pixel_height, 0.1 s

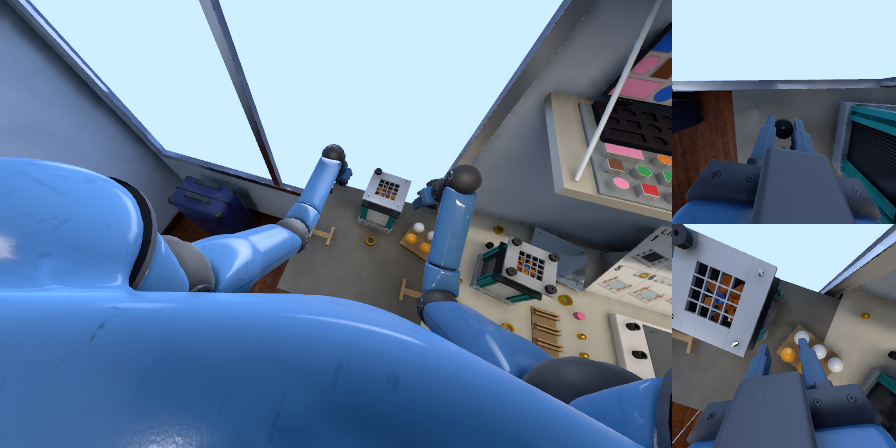R 295 651 403, -5 95 29, 98 0 18, 41. L 24 776 591, 14 96 26, 87 0 -50, 25. Base. Camera 871, 0 89 45, 100 0 0

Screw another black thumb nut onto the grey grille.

R424216190500500500500 L341181095500500500476 B500500500
